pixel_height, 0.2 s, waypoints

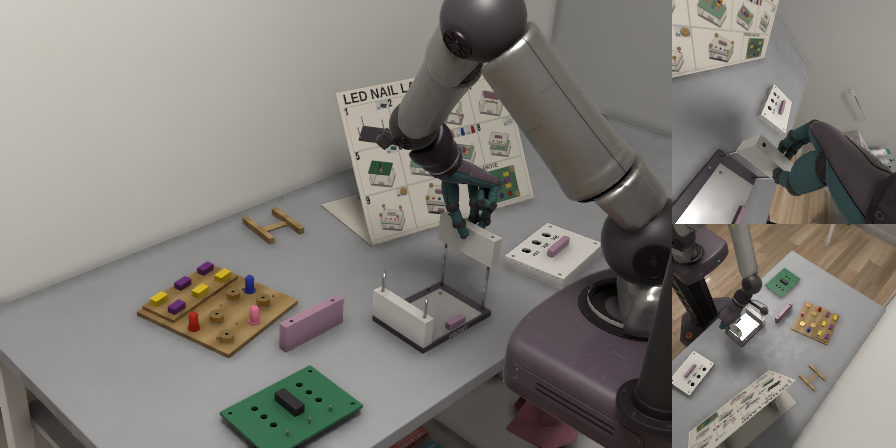R 250 737 1308, 17 97 -19, 75 -1 66, 15, tips 15 33 124, 24 63 125, 6 63 125, -10 43 56, -22 42 51. Base. Camera 891, 2 49 87, 100 -3 0

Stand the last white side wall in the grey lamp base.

R467229147501500498485t502520493i498490496m499490496r500499500l500500500 B500500500
